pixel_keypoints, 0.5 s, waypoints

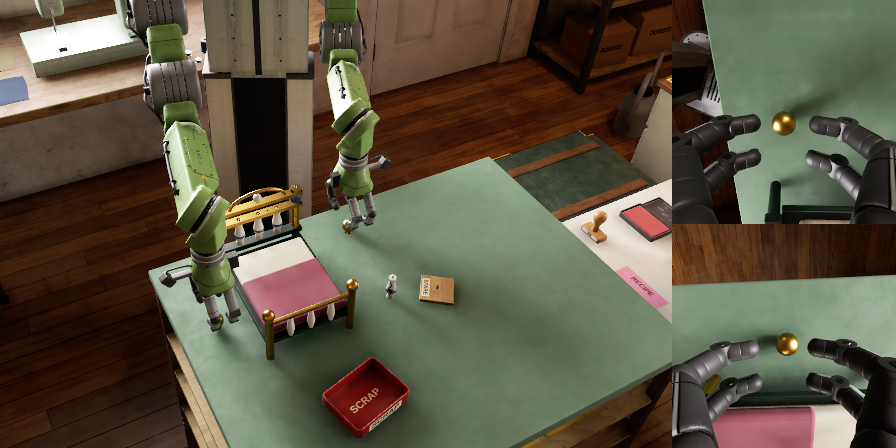R -231 164 1359, -4 72 69, -46 -63 63, 42, tips 18 -29 131, 18 29 131, -18 29 130, -18 -29 131. L 31 -18 1575, -3 72 69, 46 62 -63, 42, tips 18 29 131, 18 -28 131, -18 -29 130, -18 29 130. Base. Camera 1117, 3 -73 -69

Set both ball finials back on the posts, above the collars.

R375572510385649510375619507t500500500i500500500m500500500r500501499 L514429504519505502505477505t500500500i500500500m500500500r500501500 B500500500
